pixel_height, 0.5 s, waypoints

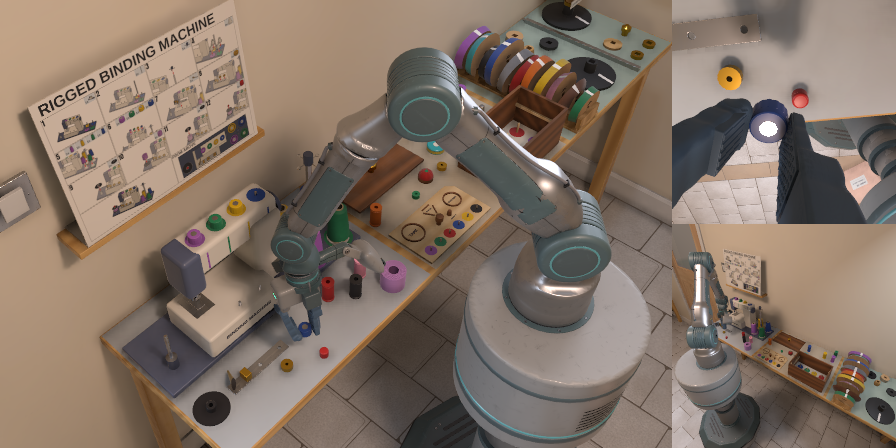R -46 1236 851, 10 99 -11, 90 -4 43, 25. Base. Camera 1341, 0 74 68, 100 0 0

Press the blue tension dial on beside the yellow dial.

R291266203500585500488 B500500500
